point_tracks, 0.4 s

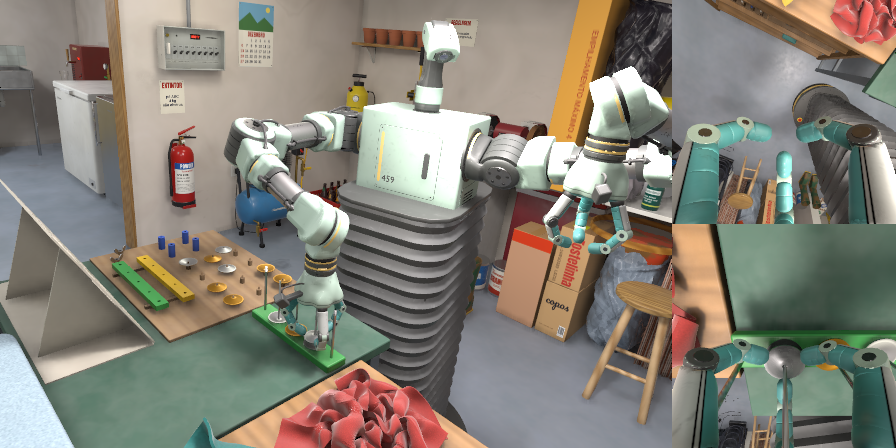R -40 223 946, -7 93 36, -23 -37 90, 38, tips 0 -26 133, 23 15 132, -23 14 133. L 399 38 794, -7 93 36, -99 -3 -13, 31, tips 0 23 132, 20 -12 133, -20 -12 133. Base. Camera 1410, 8 -93 -36
0: (318.2, 282.8, 0.902)
1: (317.3, 345.5, 0.920)
2: (311.7, 328.3, 0.972)
3: (0.000, -0.026, 0.133)
4: (0.023, 0.015, 0.132)
5: (-0.023, 0.014, 0.133)
10: (596.9, 175.7, 0.750)
11: (563.0, 245.6, 0.790)
12: (591.4, 246.2, 0.797)
13: (0.000, 0.023, 0.132)
14: (0.020, -0.012, 0.133)
15: (-0.020, -0.012, 0.133)
base: (0.000, 0.000, 0.000)

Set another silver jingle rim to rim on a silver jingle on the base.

0: (318.1, 287.8, 0.906)
1: (317.4, 351.2, 0.921)
2: (311.2, 332.2, 0.978)
3: (0.000, -0.030, 0.133)
4: (0.026, 0.016, 0.132)
5: (-0.026, 0.016, 0.133)
10: (596.8, 175.4, 0.751)
11: (562.9, 245.4, 0.791)
12: (591.3, 246.0, 0.797)
